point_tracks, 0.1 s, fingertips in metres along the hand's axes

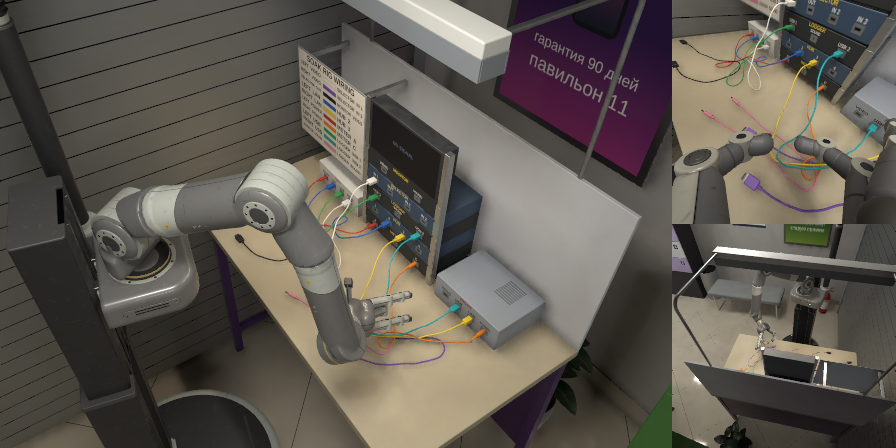R 55 201 1524, 16 -16 97, 99 2 -15, 24, tips 0 -25 158, 30 125 157, 0 23 160, -30 125 157. Camera 1338, 0 -73 -69
0: (350.5, 317.3, 1.407)
1: (348.0, 302.1, 1.528)
2: (365.3, 302.8, 1.521)
3 thumb: (0.000, -0.025, 0.158)
4 index: (0.030, 0.125, 0.157)
5 middle: (0.000, 0.023, 0.160)
6 ring: (-0.030, 0.125, 0.157)

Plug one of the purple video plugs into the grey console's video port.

0: (351.3, 313.9, 1.410)
1: (342.3, 301.6, 1.529)
2: (359.6, 300.0, 1.528)
